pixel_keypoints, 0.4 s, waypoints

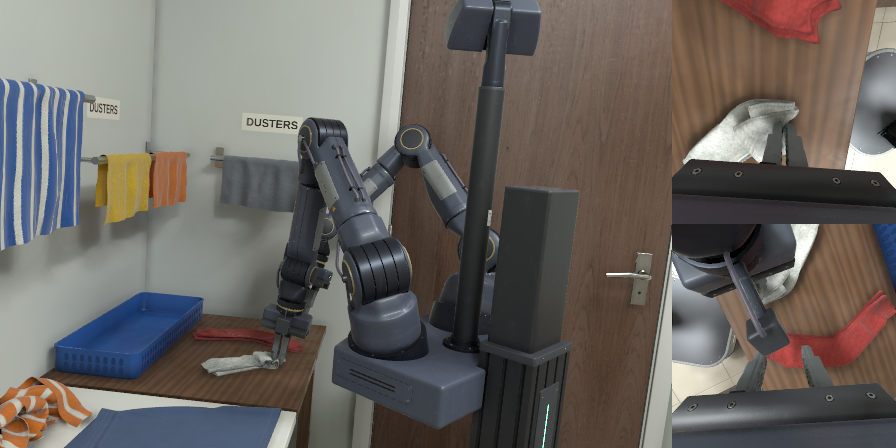R -102 218 1612, -34 94 -5, -88 -30 38, 44. L -139 322 1506, -24 96 16, 96 26 -14, 5. Base. Camera 552, 8 -99 -13

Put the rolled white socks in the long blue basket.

R475559500 L451630500442700501436698500 B500500500
